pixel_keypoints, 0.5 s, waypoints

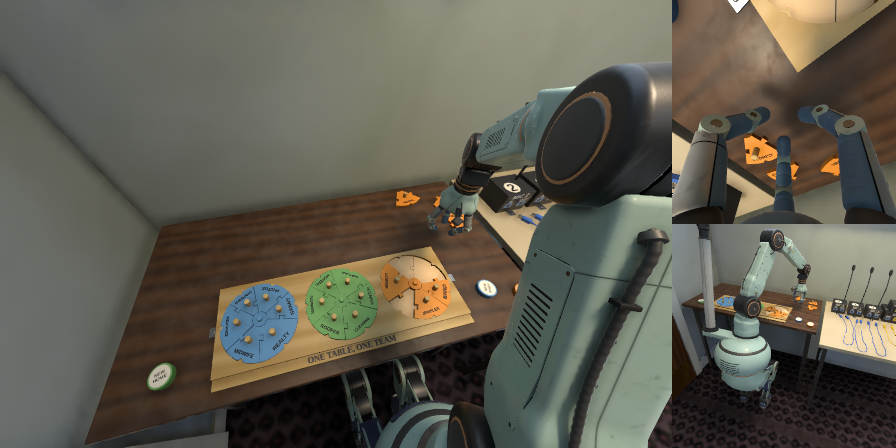R 328 7 679, 1 65 76, -60 -61 53, 38, tips 0 -27 146, 23 14 146, -23 13 146. Base. Head -13 50. Camera 1367, 0 -65 -76

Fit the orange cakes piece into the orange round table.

R623408669615456661601448637t500500500i500500500m500500500 B500500500
